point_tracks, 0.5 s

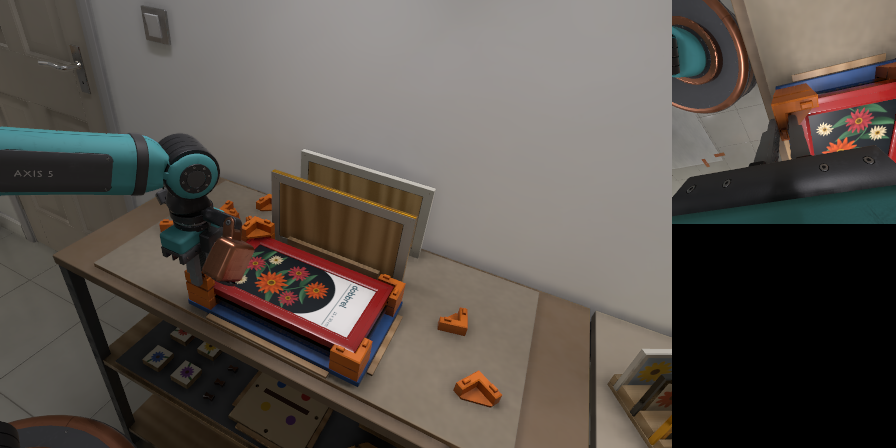R -249 94 783, -7 82 57, 45 -48 75, 14. Camera 645, 8 -82 -57
0: (192.5, 220.6, 0.714)
1: (193.7, 279.3, 0.770)
2: (206.4, 268.8, 0.795)

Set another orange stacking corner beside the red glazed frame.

0: (192.4, 222.7, 0.716)
1: (196.3, 278.8, 0.777)
2: (203.8, 272.6, 0.792)
